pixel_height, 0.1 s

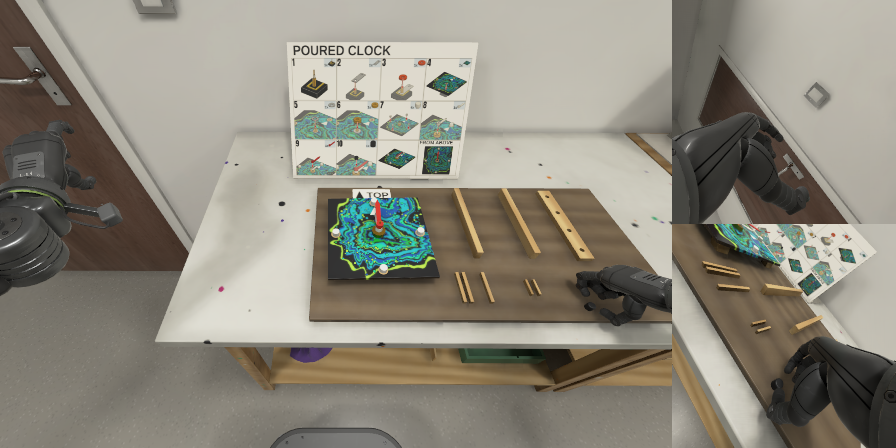R 445 476 216, 0 100 0, -34 0 94, 14, tips 14 21 91, 14 58 91, 5 37 62, -8 34 56, -18 33 50. L -405 282 377, -28 57 77, 19 82 -54, 45, tips 13 0 102, 13 -79 103, 5 -37 62, -8 -34 55, -18 -33 51. Base. Head 0 50. Camera 498, 0 77 64, 100 0 0

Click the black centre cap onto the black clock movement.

R589305014500500500501t500499500i499500501m500500500r500500499l500500500 L078154216500500500499t501499500i500500500m500500501r500500500l500500500 B500500500 E500500
